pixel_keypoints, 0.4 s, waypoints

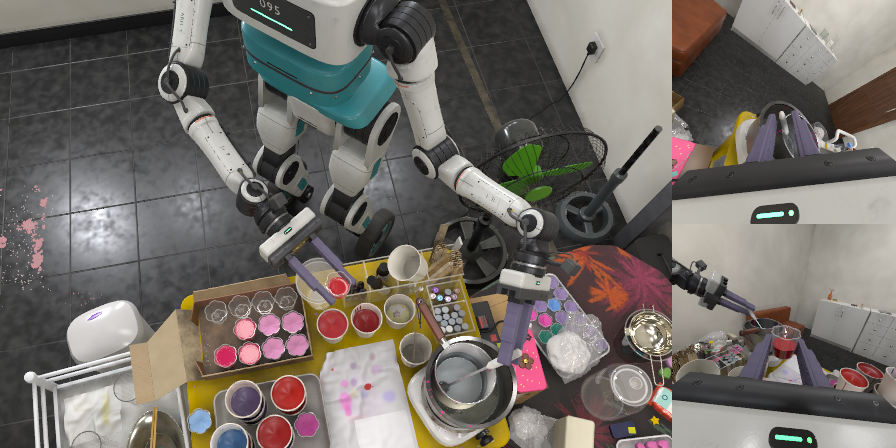R 8 128 1165, 69 70 -19, -72 63 -29, 43. L 331 256 1144, -20 98 2, -66 -12 -74, 28. Camera 1347, 0 -43 -90

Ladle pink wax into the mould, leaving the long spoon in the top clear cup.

R462531500514581499492610501 L683614500664706500675705500
